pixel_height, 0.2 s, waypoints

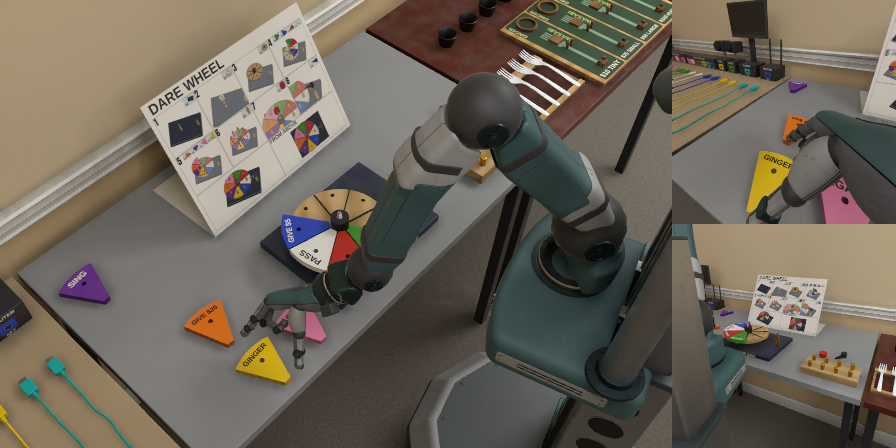R -118 1170 655, -33 78 -53, -83 4 56, 71, tips 15 -13 123, 16 104 124, 7 43 74. Base. Camera 1224, 0 78 62, 100 1 0

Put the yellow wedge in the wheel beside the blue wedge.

R268357028500498500501t500500500i500501500m500501499
